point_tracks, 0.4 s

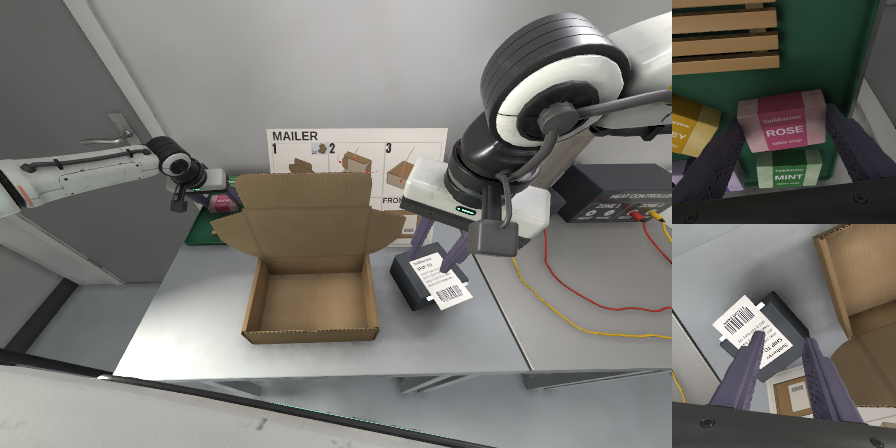R 152 53 362, 7 56 83, -88 -36 32, 40. L -354 -67 701, -6 27 96, -99 9 -9, 81. Base. Head 9 49. Camera 1369, 0 -66 -75
0: (458.1, 211.2, 0.262)
1: (448.5, 263.8, 0.352)
2: (411.0, 248.5, 0.371)
10: (202.6, 185.1, 0.586)
11: (205.2, 202.8, 0.697)
12: (238.7, 200.3, 0.705)
base: (0.000, 0.000, 0.000)
head: (0.150, 0.852)

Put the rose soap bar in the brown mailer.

0: (457.9, 211.2, 0.262)
1: (448.4, 263.8, 0.352)
2: (410.9, 248.5, 0.371)
10: (201.5, 183.5, 0.580)
11: (205.8, 201.5, 0.692)
12: (237.0, 199.1, 0.700)
